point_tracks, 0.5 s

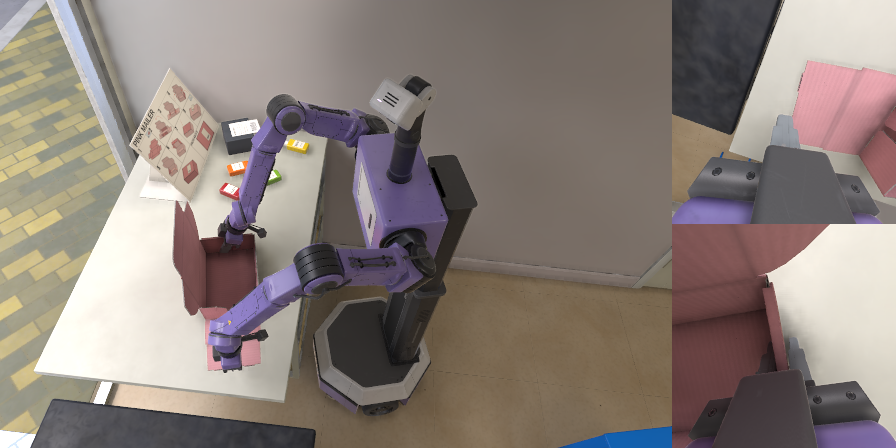R -376 75 1652, -45 53 71, -15 -83 53, 17. L -281 394 1371, -4 61 79, -18 -79 59, 0. Base. Camera 1394, 5 -61 -79
0: (234.3, 226.5, 1.567)
1: (223.5, 250.2, 1.643)
2: (223.2, 240.7, 1.662)
10: (228.9, 346.6, 1.276)
11: (234.2, 360.7, 1.377)
12: (234.6, 367.6, 1.365)
base: (0.000, 0.000, 0.000)

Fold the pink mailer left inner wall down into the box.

0: (234.4, 229.4, 1.577)
1: (223.3, 252.2, 1.653)
2: (222.9, 243.3, 1.671)
10: (228.1, 346.6, 1.276)
11: (233.6, 360.7, 1.377)
12: (234.0, 367.6, 1.366)
